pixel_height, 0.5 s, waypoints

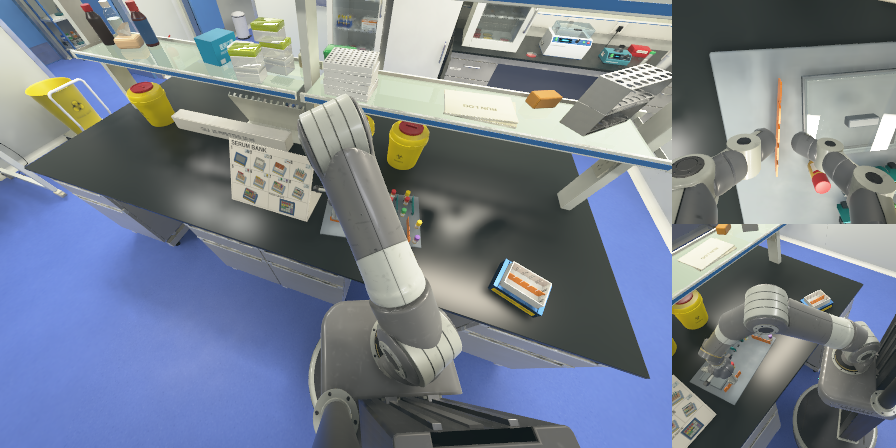R 16 793 598, 3 99 10, 26 -10 96, 13, tips 0 -20 176, 30 125 157, 0 17 178, -30 125 157. Base. Camera 892, 0 83 56, 100 0 0

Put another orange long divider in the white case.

R338217048500500500493t500504500i500500500m500496500r500499501 B500500500
